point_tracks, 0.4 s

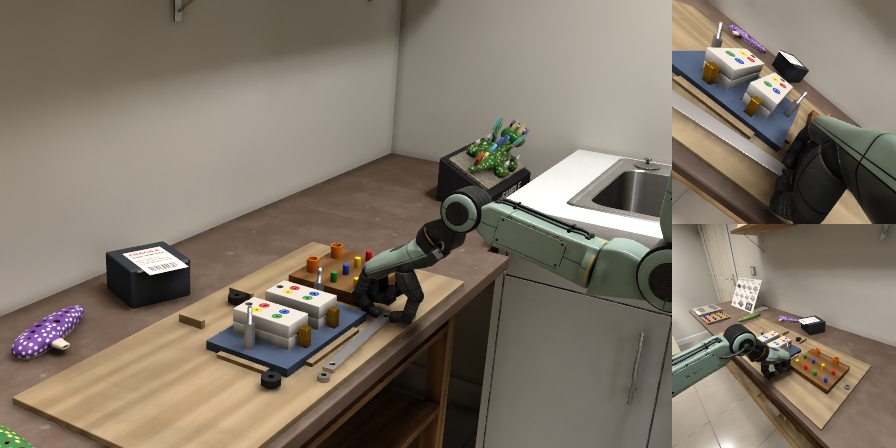R 87 172 1535, -5 94 34, -87 -21 45, 5, tips 22 38 128, 24 72 130, 8 52 85, -14 48 75. Base. Camera 1477, 5 -94 -33
0: (389.0, 256.8, 1.495)
1: (390.4, 321.1, 1.530)
2: (377.8, 317.5, 1.541)
3: (0.022, 0.038, 0.128)
4: (0.024, 0.072, 0.130)
5: (0.008, 0.052, 0.085)
6: (-0.014, 0.048, 0.075)
base: (0.000, 0.000, 0.000)

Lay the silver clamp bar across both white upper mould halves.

0: (395.1, 254.2, 1.514)
1: (395.3, 317.5, 1.549)
2: (385.3, 314.6, 1.558)
3: (0.023, 0.050, 0.123)
4: (0.026, 0.059, 0.124)
5: (0.008, 0.052, 0.078)
6: (-0.014, 0.049, 0.070)
